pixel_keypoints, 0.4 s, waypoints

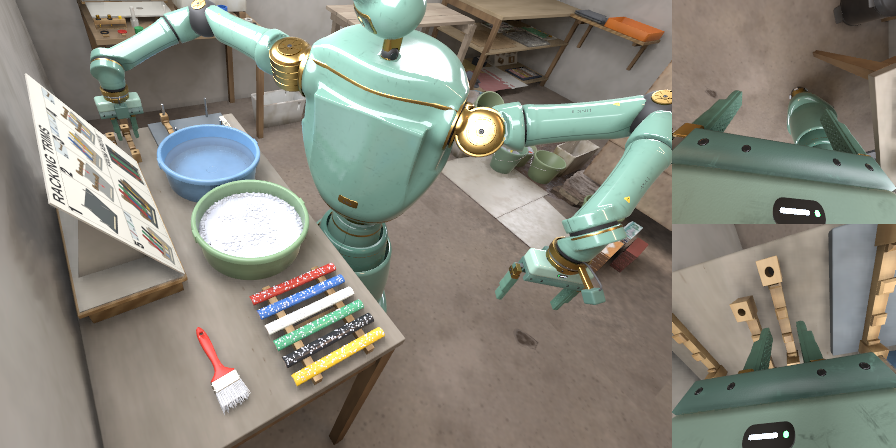R -636 -274 1121, -14 70 70, 83 -30 47, 35. L 401 153 762, -15 70 70, -98 -19 -3, 110. Base. Camera 1520, 15 -69 -70

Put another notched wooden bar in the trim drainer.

R285326520286382518304377518 L724554500 B500500500
